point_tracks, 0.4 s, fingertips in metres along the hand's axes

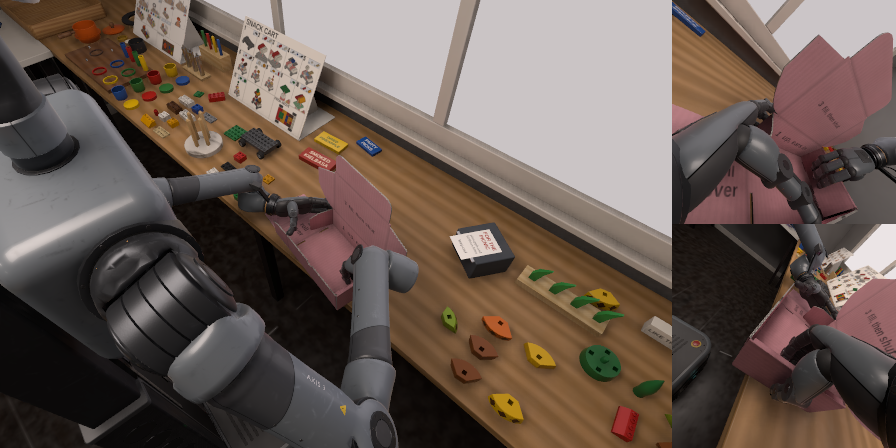R 52 157 987, 0 61 79, -57 -65 50, 31, tips 17 23 123, 26 70 125, 6 72 124, -15 70 121. L -54 1 1074, 57 68 -46, -81 41 -41, 96, tips 24 34 109, 31 -125 111, 6 -126 112, -20 -126 108. Base. Camera 1710, 0 -62 -79
0: (357.0, 259.2, 0.893)
1: (361.1, 291.7, 0.975)
2: (349.2, 277.2, 1.000)
3 thumb: (0.017, 0.023, 0.123)
4 index: (0.026, 0.070, 0.125)
5 middle: (0.006, 0.072, 0.124)
6 ring: (-0.015, 0.070, 0.121)
10: (293.1, 195.4, 1.129)
11: (297.8, 232.0, 1.050)
12: (332.6, 214.8, 1.098)
13 thumb: (0.024, 0.034, 0.109)
14 index: (0.031, -0.125, 0.111)
15 middle: (0.006, -0.126, 0.112)
16 ring: (-0.020, -0.126, 0.108)
base: (0.000, 0.000, 0.000)

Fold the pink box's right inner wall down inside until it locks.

0: (359.4, 262.4, 0.890)
1: (362.1, 293.2, 0.974)
2: (352.1, 281.0, 0.996)
3 thumb: (0.017, 0.028, 0.122)
4 index: (0.026, 0.064, 0.124)
5 middle: (0.006, 0.068, 0.124)
6 ring: (-0.015, 0.069, 0.121)
10: (293.1, 196.1, 1.131)
11: (297.9, 233.0, 1.053)
12: (332.6, 215.3, 1.099)
13 thumb: (0.017, 0.031, 0.110)
14 index: (0.031, -0.123, 0.112)
base: (0.000, 0.000, -0.001)
